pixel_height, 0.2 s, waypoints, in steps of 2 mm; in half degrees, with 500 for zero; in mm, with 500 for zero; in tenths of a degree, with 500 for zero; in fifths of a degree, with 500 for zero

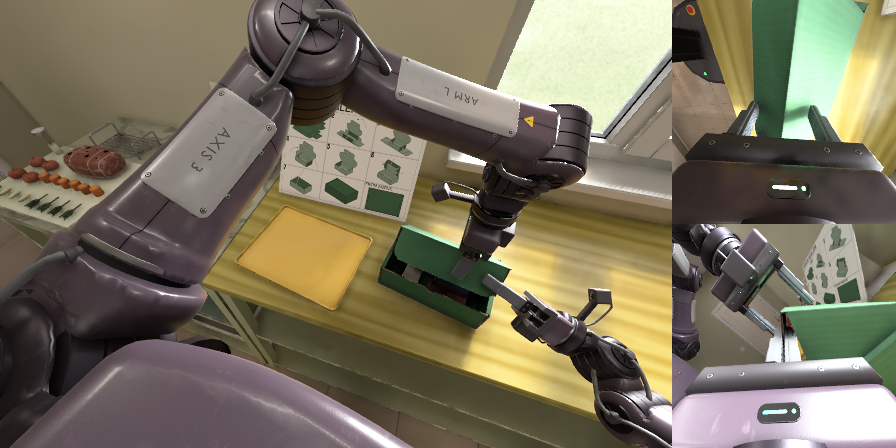R 289 459 255, -76 -18 62, 35 69 63, 2. L 252 451 304, 0 100 0, 48 0 88, 72. Base. Head 30 49. Camera 1473, 0 75 66, 100 0 0

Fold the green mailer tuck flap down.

R489280508501500500516 L462256511 B500500500 E499500
